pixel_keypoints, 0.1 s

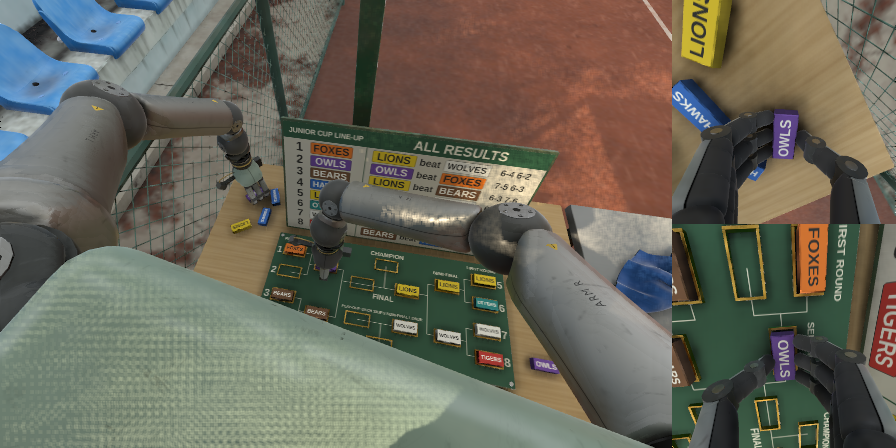R -25 110 805, -4 43 90, 16 -89 43, 20, tips 0 -19 145, 23 19 147, 0 19 146, -23 18 146. L -267 -103 952, 0 49 87, -65 -66 37, 24, tips 0 22 145, 23 -20 147, 0 -20 147, -23 -20 147. Base. Head 20 60. Camera 798, 0 -49 -87

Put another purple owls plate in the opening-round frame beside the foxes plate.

R491536506490565509491551502t500499500i500501500m500501500r500501500 L409416500416448497421456503t500488496i500506498m500507498r500506498 B500500500 E499500
